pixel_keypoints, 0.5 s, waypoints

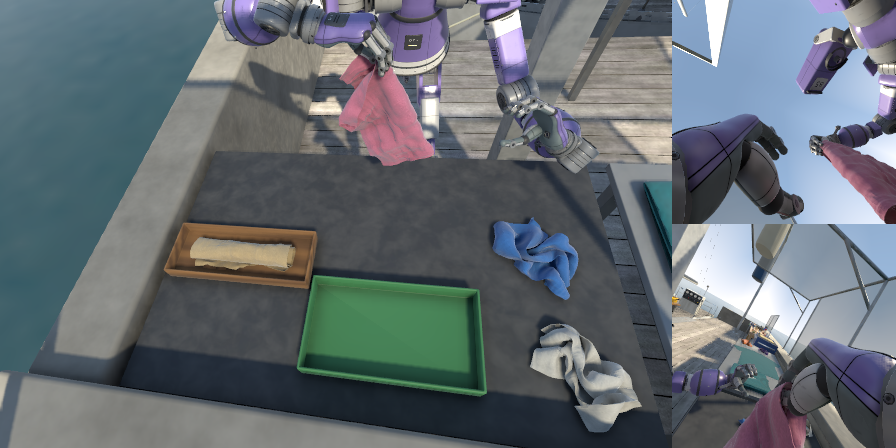R 93 -319 698, 65 48 59, 70 -5 -71, 0, tips 15 47 122, 21 55 125, 4 53 124, -13 50 122. L 380 -214 781, -96 23 -13, 11 79 61, 59, tips 15 -10 124, 21 -84 125, 4 -84 125, -13 -85 122. Base. Camera 1647, -11 -52 -85

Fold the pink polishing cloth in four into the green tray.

R506178479542252488550244489t504520489i499484493m500495497r500500500 L714342520666379504667320534t500500500i500500500m500500500r500500500 B500500500
